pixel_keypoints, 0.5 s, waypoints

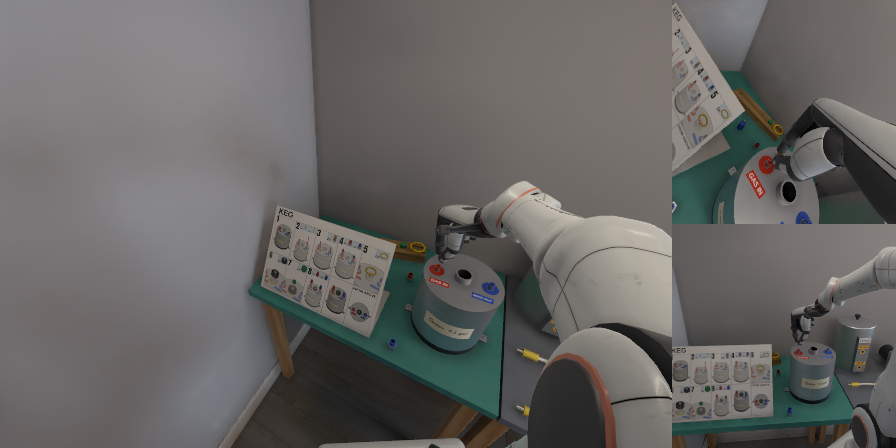R 286 77 725, 0 73 68, -2 -68 73, 0, tips 22 54 176, 23 80 178, 9 62 94, -14 59 84, -31 57 76. Base. Camera 787, 0 -79 -61

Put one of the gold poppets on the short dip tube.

R618497507606551505603542505t501505499i501496499m500500500r499500500l501500500 B500500500
